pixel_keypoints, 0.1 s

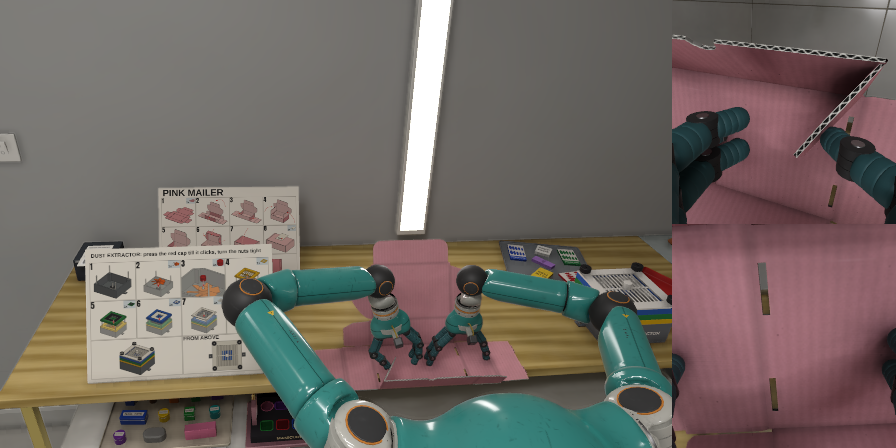R 308 336 1350, -3 87 49, -99 2 -10, 126, tips 0 -76 145, 12 74 146, -12 75 146. L 150 319 1254, 26 84 48, -96 29 1, 46, tips 0 33 145, 12 -30 146, -12 -31 146. Base. Camera 944, 3 -88 -48

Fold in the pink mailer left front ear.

R627646502646700500593704501t500505502i500499500m500498501 L550634507548696507572685507t500498500i500499499m500500500
